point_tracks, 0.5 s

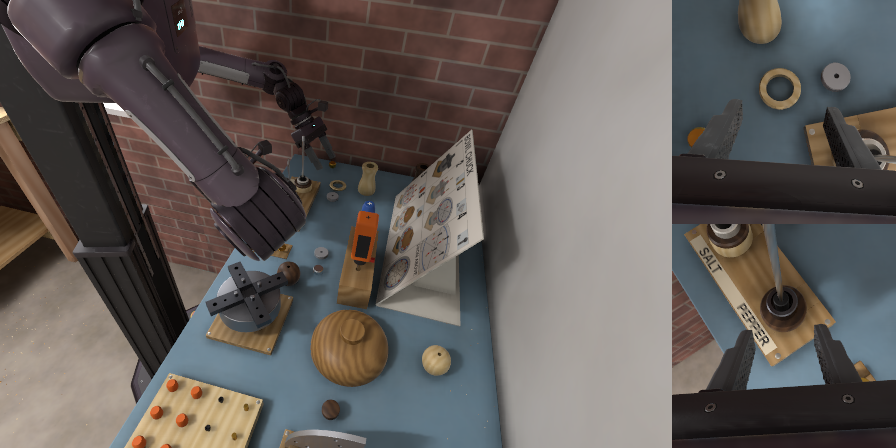R -161 -63 920, 37 30 88, 72 51 -48, 50. L -34 -198 1097, 48 81 33, -48 56 -67, 69. Base. Camera 680, 8 -73 -67
0: (245.6, 179.7, 0.814)
1: (264.4, 192.4, 0.936)
2: (281.7, 205.2, 0.903)
10: (304.4, 123.9, 1.058)
11: (316.5, 165.5, 1.067)
12: (331.1, 152.9, 1.128)
base: (0.000, 0.000, 0.000)

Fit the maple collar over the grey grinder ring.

0: (245.5, 179.8, 0.814)
1: (264.4, 192.5, 0.936)
2: (281.7, 205.3, 0.903)
10: (304.8, 128.1, 1.067)
11: (316.9, 169.3, 1.077)
12: (331.4, 156.5, 1.137)
